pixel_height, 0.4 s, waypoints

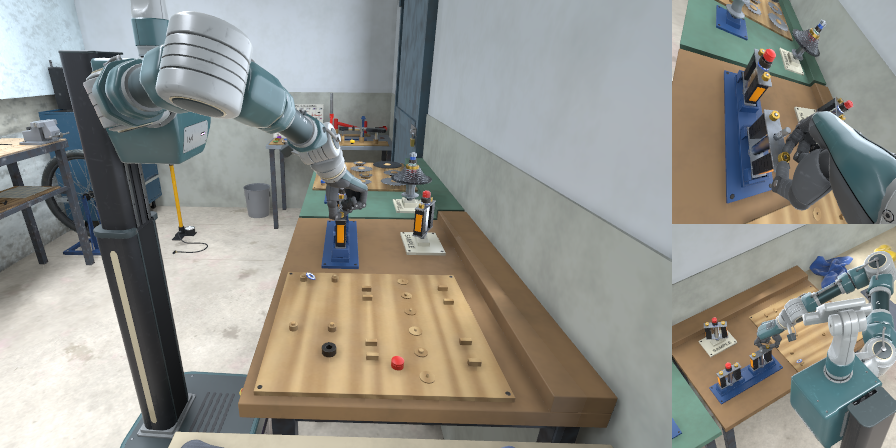R 16 335 843, 0 100 0, 61 0 80, 2, tips 17 35 107, 18 60 109, 7 43 74, -10 40 65, -21 39 60. Base. Camera 440, 0 38 92, 100 -1 0

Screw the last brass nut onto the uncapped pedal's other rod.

R340218104499575500498t501510494i502489494m500500497r500500497l501500497 B500500500
